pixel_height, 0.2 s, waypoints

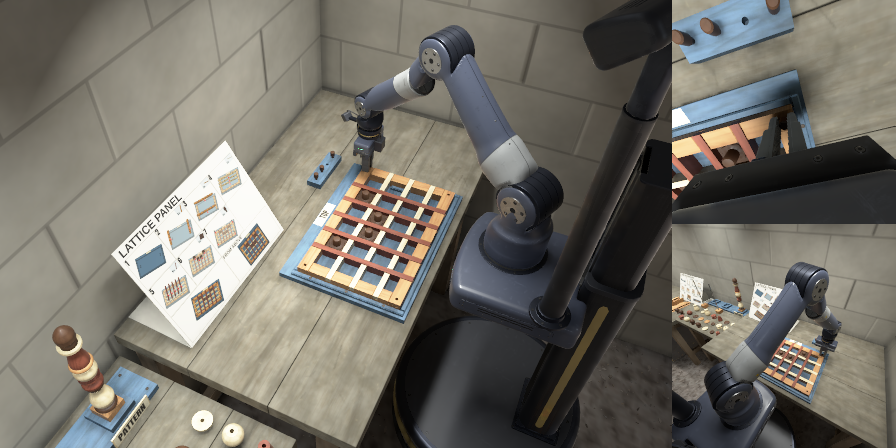R 86 1172 1318, -1 100 1, 43 0 90, 13. Base. Camera 1227, 0 73 68, 100 1 0

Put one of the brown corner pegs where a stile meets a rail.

R366165055500500500514
